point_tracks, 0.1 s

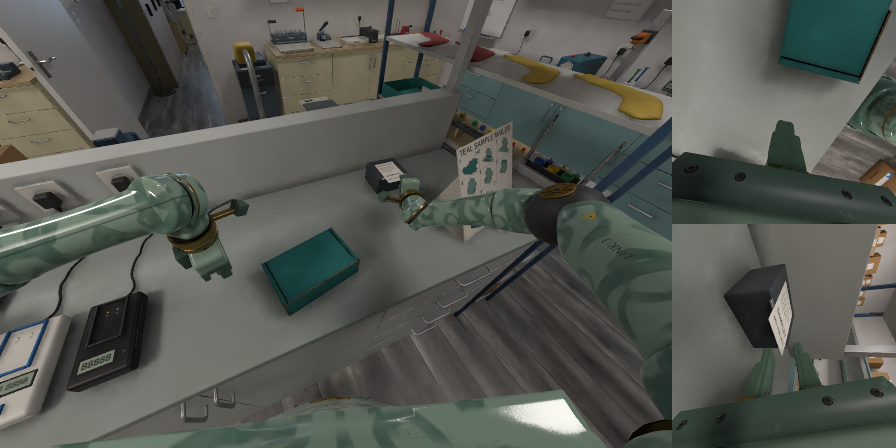R 228 -143 765, 6 -56 82, -10 -82 -56, 26. L -236 101 477, -1 63 77, 57 64 -51, 0. Base. Head -5 49. Camera 574, 0 -66 -75
0: (409.3, 197.7, 0.666)
1: (401.2, 187.3, 0.778)
2: (402.0, 174.9, 0.753)
10: (198.3, 237.5, 0.384)
11: (225.7, 273.8, 0.472)
12: (222.7, 266.8, 0.482)
base: (0.000, 0.000, 0.000)
head: (-0.083, 0.849)

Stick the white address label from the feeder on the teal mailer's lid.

0: (404.9, 194.8, 0.686)
1: (397.9, 185.1, 0.798)
2: (398.7, 172.9, 0.773)
10: (198.1, 237.4, 0.384)
11: (225.7, 273.8, 0.472)
12: (222.7, 266.7, 0.483)
head: (-0.081, 0.849)
